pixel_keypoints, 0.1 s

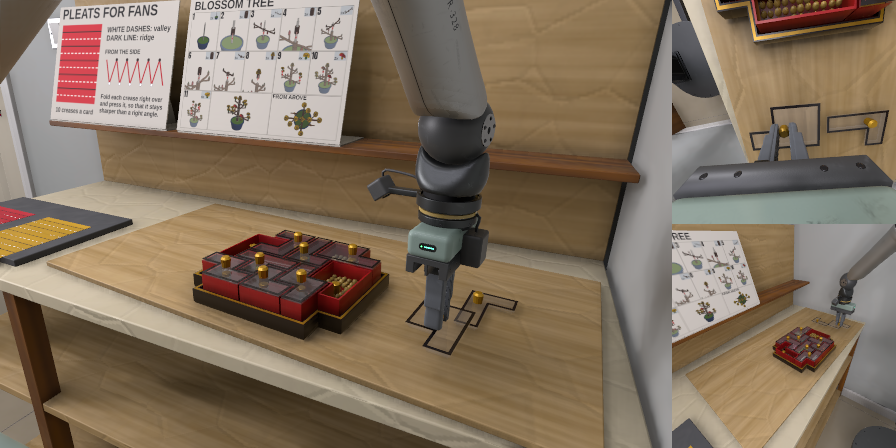R 123 109 535, -1 94 33, 52 -28 80, 13. Base. Camera 346, 1 -94 -33

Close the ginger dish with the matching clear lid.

R566441558557582564563572543 B500500500
